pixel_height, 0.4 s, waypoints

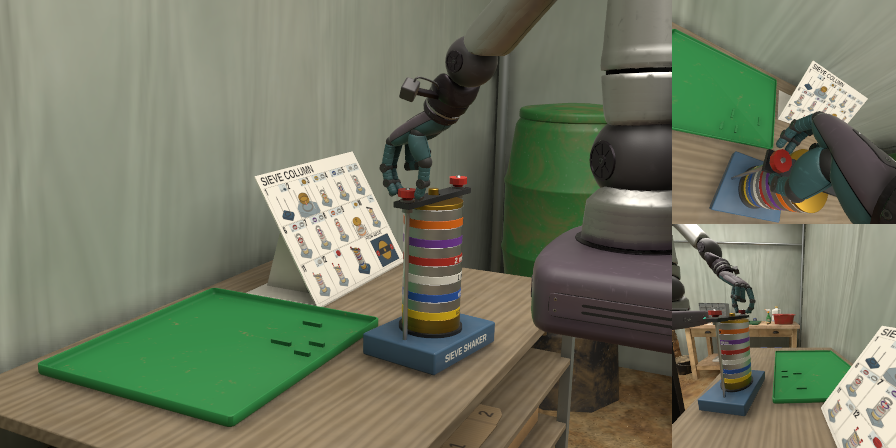R 116 248 1311, 0 100 0, -64 0 76, 36, tips 15 22 124, 24 72 125, 6 73 125, -10 40 66, -21 39 59. Base. Camera 551, 0 23 97, 100 0 0

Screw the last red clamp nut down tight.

R406188304500440501501t500500500i500500500m500500500r500500500l500500500 B500500500
